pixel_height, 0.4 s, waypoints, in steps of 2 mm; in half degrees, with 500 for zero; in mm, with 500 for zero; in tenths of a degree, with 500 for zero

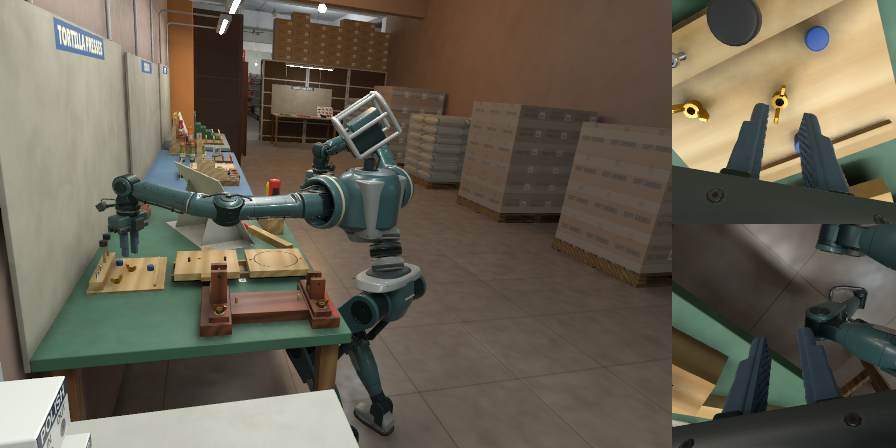R -41 434 1775, 0 100 0, 93 0 -36, 23. L -595 515 1251, -1 100 1, 34 0 94, 25. Base. Camera 1387, 2 29 96, 100 -8 0

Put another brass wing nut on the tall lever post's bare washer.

R317199477 L131266411500499500500 B500500500
